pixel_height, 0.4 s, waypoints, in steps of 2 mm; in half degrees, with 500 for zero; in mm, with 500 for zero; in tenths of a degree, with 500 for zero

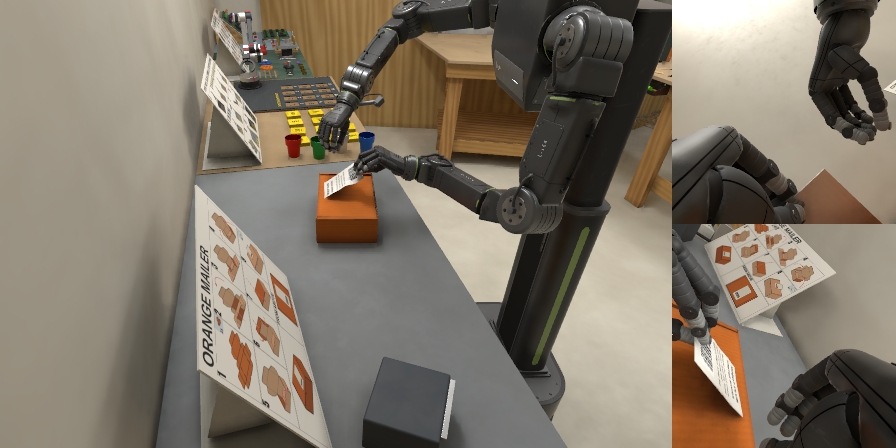R -4 508 1101, -12 98 -18, -56 -21 -80, 10, tips 13 28 104, 18 50 105, 3 50 105, -10 51 102, -23 53 92. L 53 523 1010, -88 47 2, 47 88 -1, 0, tips 14 -35 103, 18 -43 106, 5 -42 104, -10 -37 101, -23 -40 92. Base. Camera 1463, 0 57 82, 100 1 0

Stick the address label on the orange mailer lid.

R334147477500500500501t500500500i500500500m500500500r500500500l500500500 L361176457500500500501t501486494i499510495m499507496l500499500 B500500500
